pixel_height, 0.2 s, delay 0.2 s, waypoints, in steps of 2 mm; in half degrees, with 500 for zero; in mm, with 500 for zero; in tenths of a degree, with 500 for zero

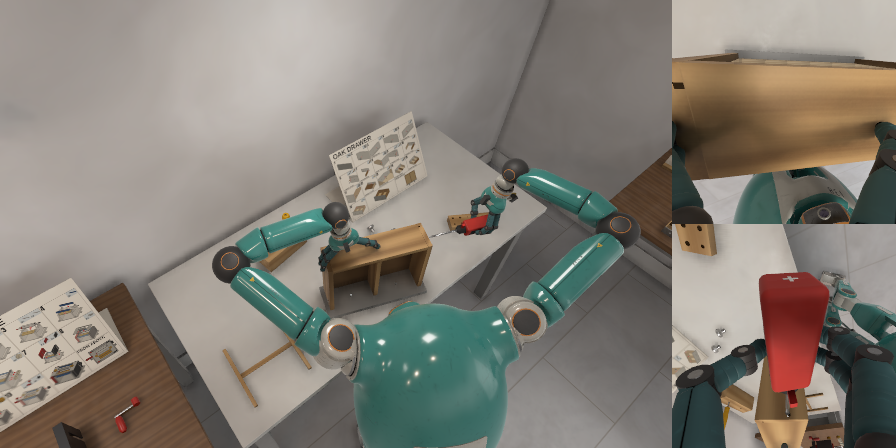R 442 1127 841, -24 97 -7, 32 1 -95, 35, tips 0 -22 142, 12 30 148, -12 30 148. L 25 1139 722, 17 98 6, 95 -18 27, 126, tips 0 92 134, 12 -91 135, -12 -92 135. Base. Camera 1403, -1 80 60, 100 2 0

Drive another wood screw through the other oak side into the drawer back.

R473223139500500501485t500537479i500460482m500460482 L352256132500500500500t500499501i500518510m500521511 B501500500
